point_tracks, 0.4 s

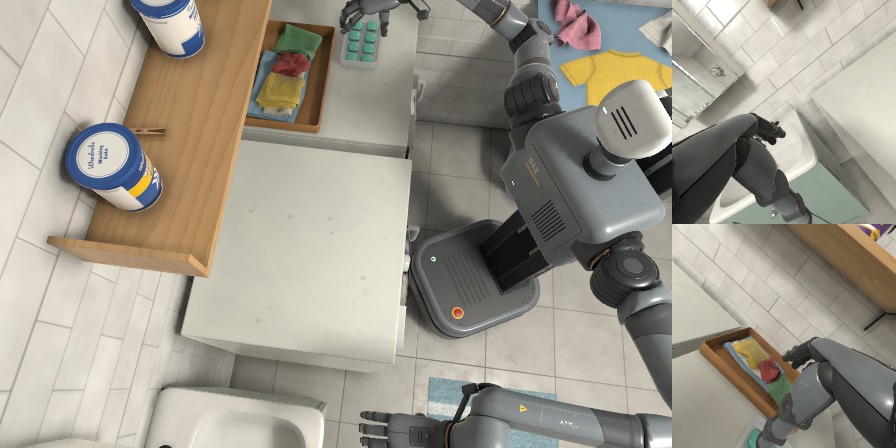R 79 -544 1285, -25 33 91, -97 -4 -25, 96, tips 17 -13 122, 29 106 124, 6 107 125, -18 107 121. L 117 409 946, -19 33 93, 98 11 16, 96, tips 16 12 122, 29 -106 124, 6 -107 125, -18 -107 121. Base. Camera 2095, 0 -33 -94
0: (377.7, -4.7, 1.175)
1: (382.8, 31.7, 1.299)
2: (343.4, 25.5, 1.270)
3: (0.017, -0.013, 0.122)
4: (0.029, 0.106, 0.124)
5: (0.006, 0.107, 0.125)
6: (-0.018, 0.107, 0.121)
10: (411.7, 426.6, 0.834)
11: (418.7, 422.8, 0.955)
12: (364.5, 420.8, 0.936)
13: (0.016, 0.012, 0.122)
14: (0.029, -0.106, 0.124)
15: (0.006, -0.107, 0.125)
16: (-0.018, -0.107, 0.121)
base: (0.000, 0.000, 0.000)

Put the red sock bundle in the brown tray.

done
